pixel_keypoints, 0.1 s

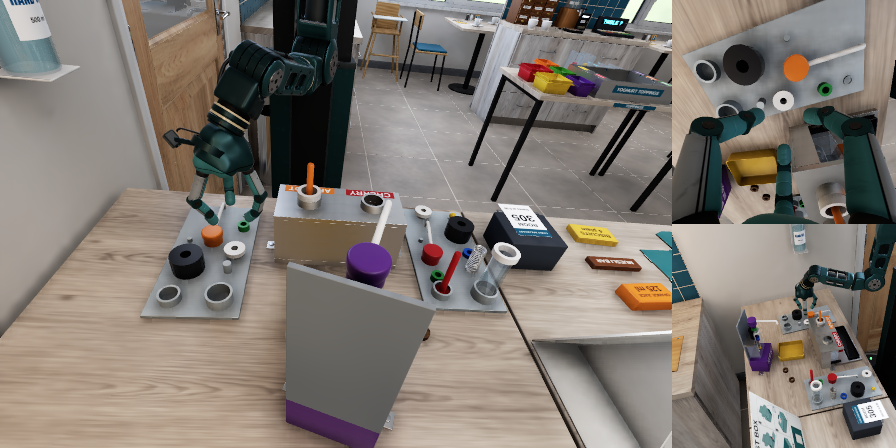R -190 -26 617, -9 77 63, 69 -40 60, 53, tips 0 -35 152, 30 17 152, -30 17 153. Base. Camera 505, 10 -78 -62

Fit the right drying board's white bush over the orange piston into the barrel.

R389423550378518543414493545t500500500i500500500m500500500 B500500500
